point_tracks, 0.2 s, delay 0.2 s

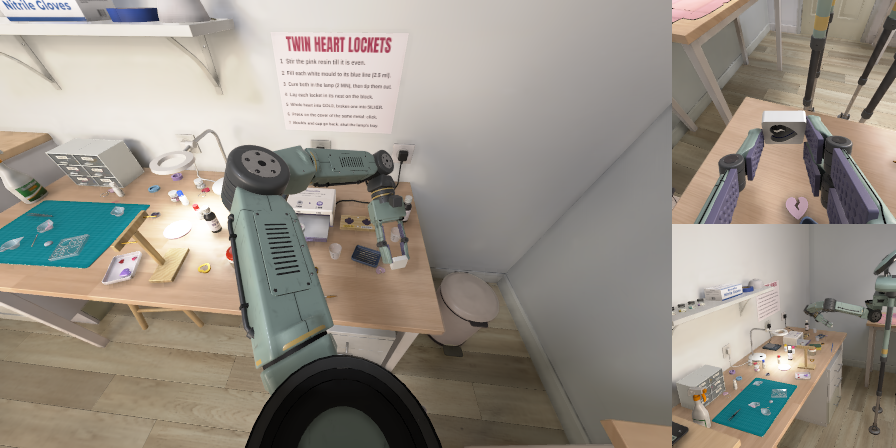R 155 80 581, 17 97 -15, -98 15 -13, 37. Base. Head 4 45. Camera 581, 0 -71 -71
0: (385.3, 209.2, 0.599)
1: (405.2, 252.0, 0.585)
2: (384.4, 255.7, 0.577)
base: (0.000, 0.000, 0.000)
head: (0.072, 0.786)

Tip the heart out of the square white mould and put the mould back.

0: (408.9, 212.1, 0.550)
1: (412.4, 249.5, 0.614)
2: (394.2, 251.7, 0.610)
